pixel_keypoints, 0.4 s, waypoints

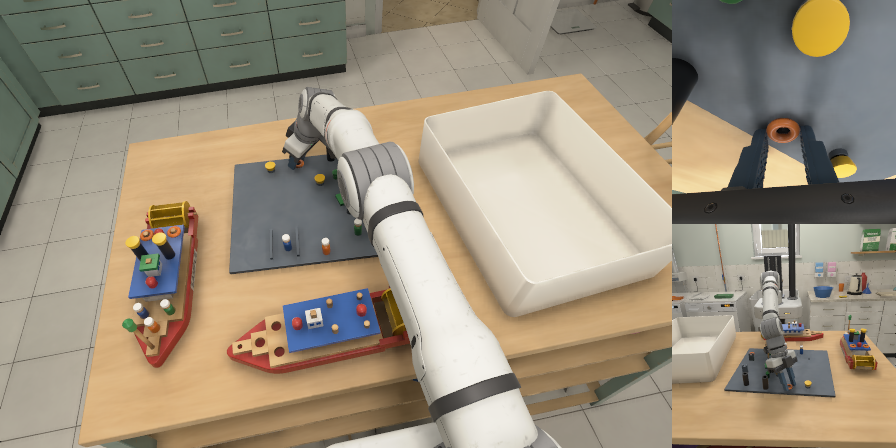R -103 -168 1107, -28 40 87, -55 68 -49, 29. Base. Camera 796, -5 -61 -79

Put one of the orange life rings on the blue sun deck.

R470361492464395490456408496 B500500500
